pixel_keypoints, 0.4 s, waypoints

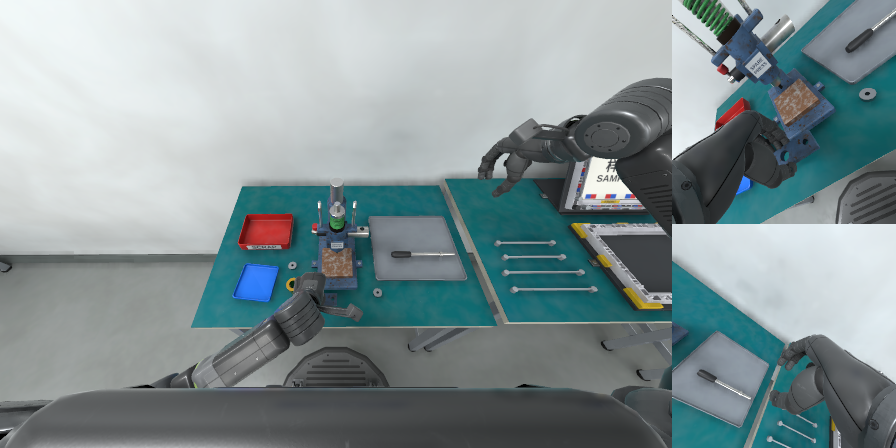R 344 -92 494, 0 61 79, -1 -79 61, 40, tips 15 19 125, 24 74 126, 6 75 125, -10 40 66, -21 39 60. L -47 205 621, 0 61 79, -3 79 -61, 26, tips 15 -26 124, 20 -67 125, 4 -67 125, -12 -66 122, -27 -63 109. Base. Head 0 52. Camera 1443, 0 -61 -79

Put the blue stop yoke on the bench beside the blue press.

R691361499661453495647422504t500500500i500500500m500500500r500500500l500500500 L504589553504622553504606537t502468488i500519494m500509497r500506498l500500500 B500500500
